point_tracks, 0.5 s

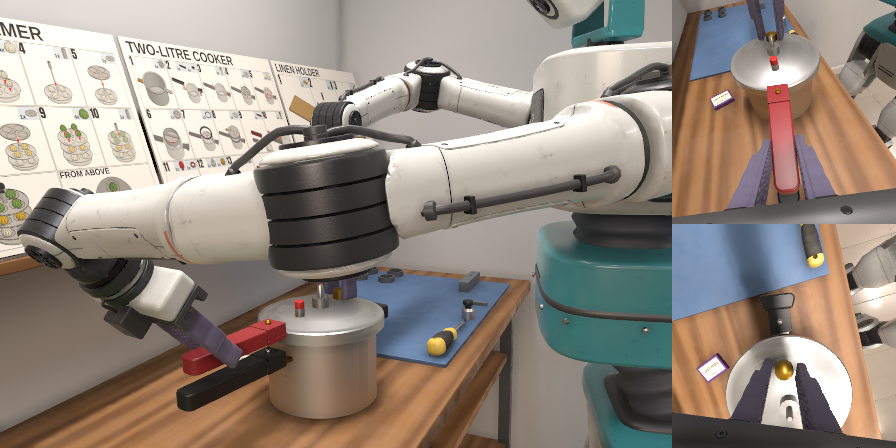R 7 101 931, 2 99 17, 62 12 -78, 32. L -144 158 727, 43 60 68, 81 8 -58, 30. Base. Camera 412, -3 -99 -16
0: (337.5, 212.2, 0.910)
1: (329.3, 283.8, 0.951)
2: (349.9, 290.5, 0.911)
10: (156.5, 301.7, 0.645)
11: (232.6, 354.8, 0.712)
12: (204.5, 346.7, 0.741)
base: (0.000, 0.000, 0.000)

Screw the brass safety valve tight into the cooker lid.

0: (337.5, 212.1, 0.911)
1: (323.5, 288.6, 0.924)
2: (355.0, 285.5, 0.937)
10: (156.5, 301.2, 0.645)
11: (223.9, 351.8, 0.720)
12: (212.6, 348.6, 0.732)
